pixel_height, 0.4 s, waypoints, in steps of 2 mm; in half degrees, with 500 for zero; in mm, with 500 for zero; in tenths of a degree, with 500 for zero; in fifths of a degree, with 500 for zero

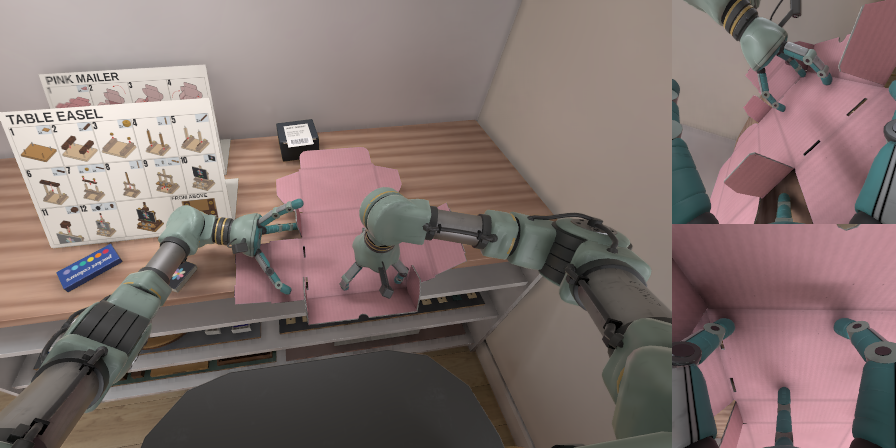R 76 606 400, -4 97 22, -92 -12 36, 120, tips 0 -68 146, 60 34 146, -58 34 146. L -79 553 437, 98 17 -2, -9 44 -89, 142, tips 0 110 127, 95 -55 129, -96 -55 129. Base. Head -8 49. Camera 1404, 0 75 66, 100 0 0

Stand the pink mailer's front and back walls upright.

R368270391484500497484t500504502i496502502m508497502 L308240432510502496500t500500500i500500500m500500500 B500500500
